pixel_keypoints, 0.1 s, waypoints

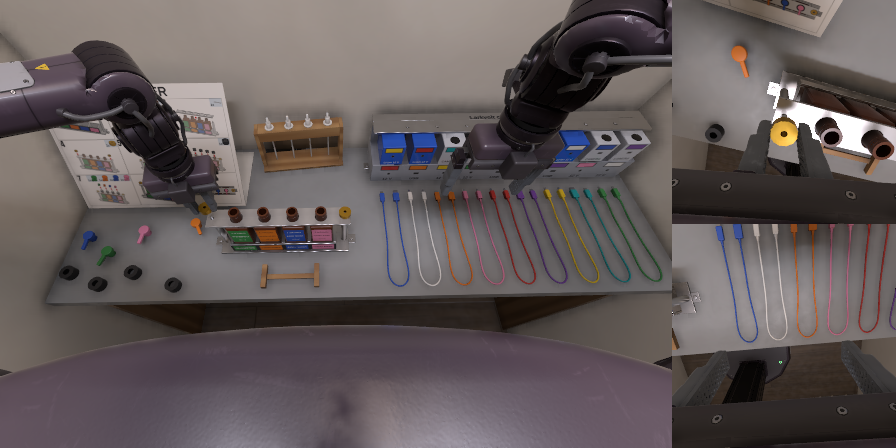R 247 -63 501, 0 48 88, 100 -1 1, 110. L -272 -36 605, 0 48 87, 98 -18 10, 25. Base. Camera 677, 0 -48 -88

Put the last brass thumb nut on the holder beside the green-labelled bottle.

R681365500 L346429541381478533363483535 B500499500
